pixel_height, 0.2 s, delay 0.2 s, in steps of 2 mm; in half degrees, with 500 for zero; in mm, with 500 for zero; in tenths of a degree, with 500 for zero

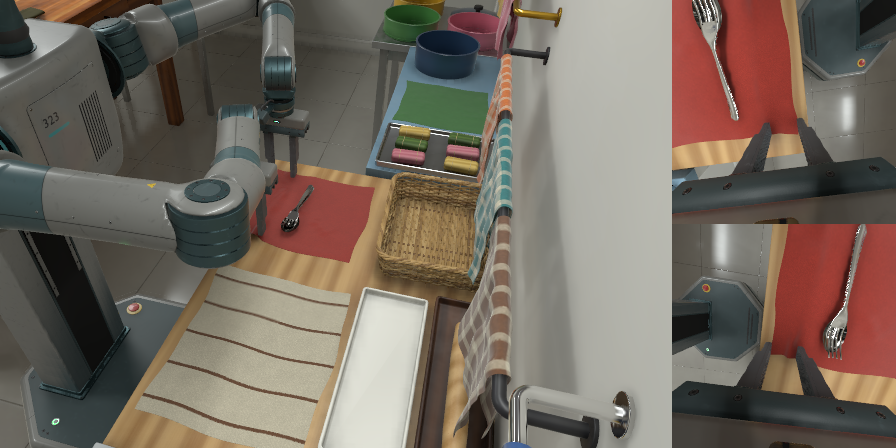R -168 775 854, 0 100 0, 97 0 -25, 44. L -112 776 1070, 0 100 0, -97 0 25, 46. Base. Camera 1616, 2 67 75, 100 -3 0

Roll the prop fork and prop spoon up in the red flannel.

R249226418500500500500 L282170418 B500500500
